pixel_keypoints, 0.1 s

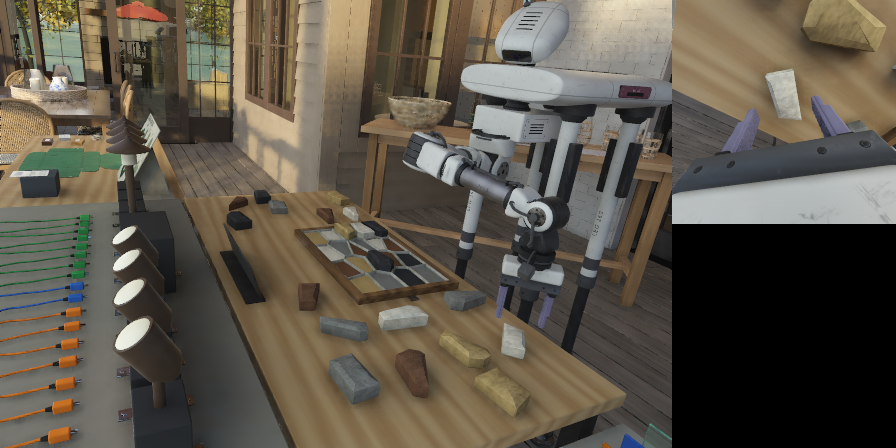R 383 191 973, -9 94 34, -94 -19 29, 73. Base. Camera 564, 8 -93 -35

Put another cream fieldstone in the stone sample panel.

R694560503705646503658630503
